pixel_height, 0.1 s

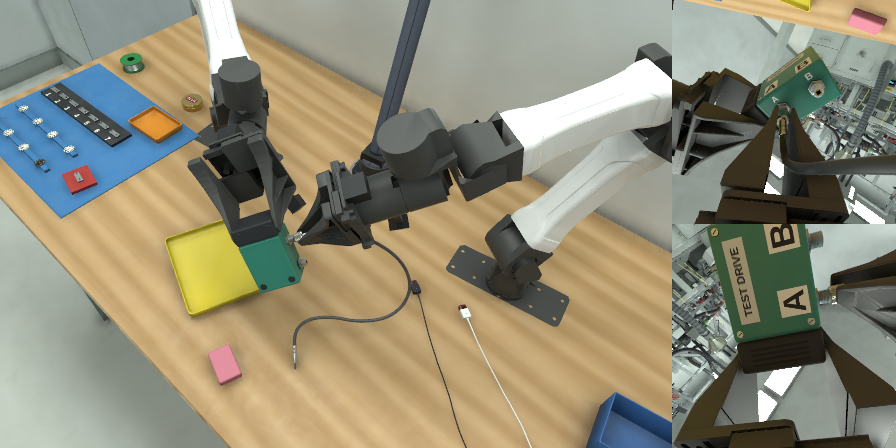R -97 521 424, 6 -3 -100, 92 -38 6, 60. L -31 534 424, -92 38 -7, 18 25 -95, 12. Camera 719, 1 77 64, 100 -2 0

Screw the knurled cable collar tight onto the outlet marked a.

R255229198500500500490 L305237185453520496496
